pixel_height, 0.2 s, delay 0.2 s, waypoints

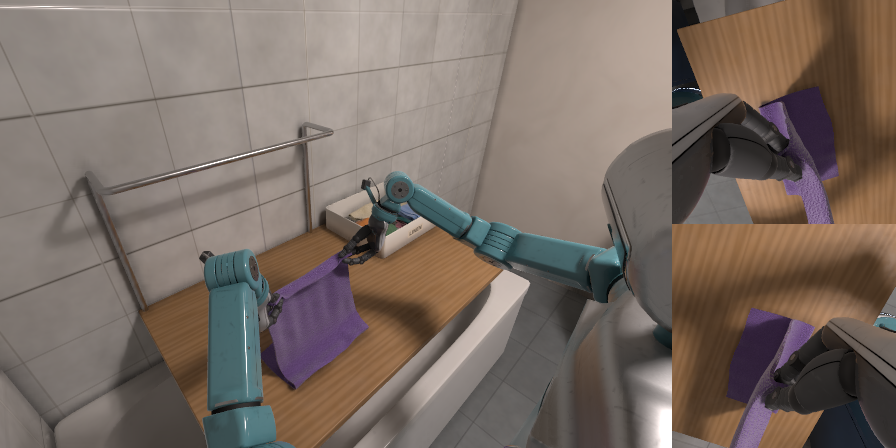R 18 512 694, -84 44 -31, 41 90 15, 0, tips 13 37 126, 21 49 125, 4 50 126. L -140 511 534, 27 44 86, 13 -90 42, 0, tips 14 -42 126, 22 -54 126, 4 -51 127. Base. Camera 762, -1 51 86, 100 1 0

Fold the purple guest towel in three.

R339257234501503498500t504519493i499491496m500495498 L269301235499497501501t502483494i499511496m501507497 B501500500
